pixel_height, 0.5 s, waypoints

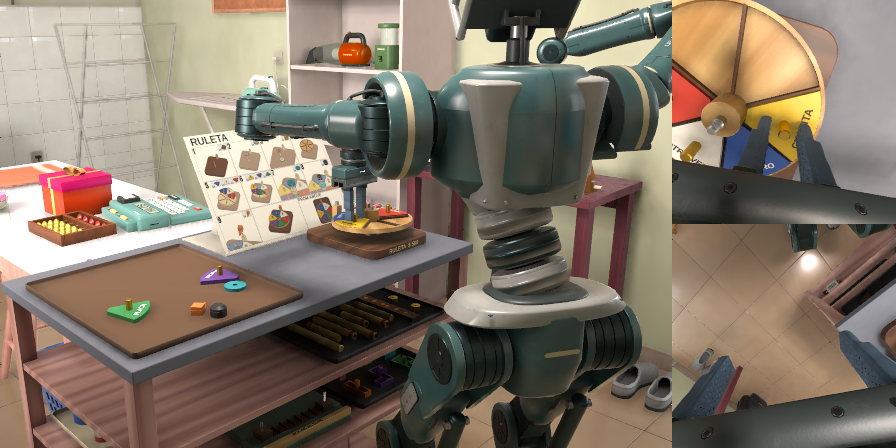R 474 281 1573, 0 100 0, -97 0 -26, 110. L 41 445 1596, 1 100 -2, -69 -1 -72, 27. Base. Camera 530, 0 28 96, 100 1 0

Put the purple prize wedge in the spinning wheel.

R544145249 L342204114 B500500500
